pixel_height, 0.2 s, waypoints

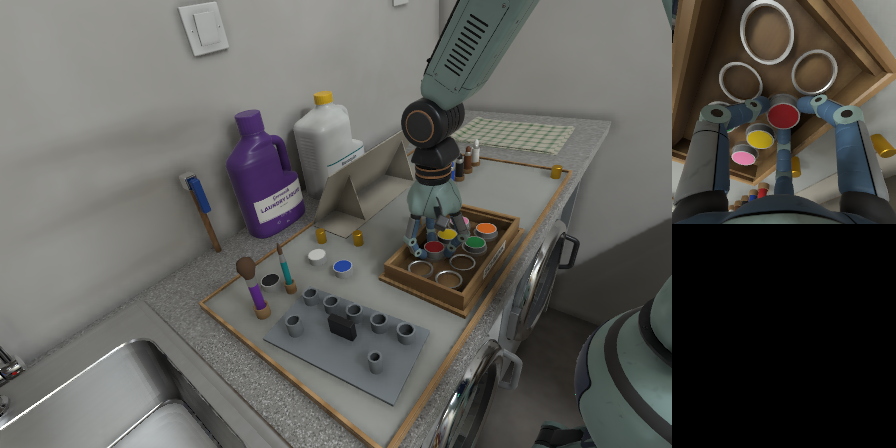R 126 434 540, 1 100 0, -82 1 57, 36, tips 0 -27 146, 22 13 146, -22 13 147. Base. Camera 475, -8 55 83, 99 15 0

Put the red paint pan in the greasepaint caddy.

R433244045499502500512t500491500i507504500m493504500 B499500500
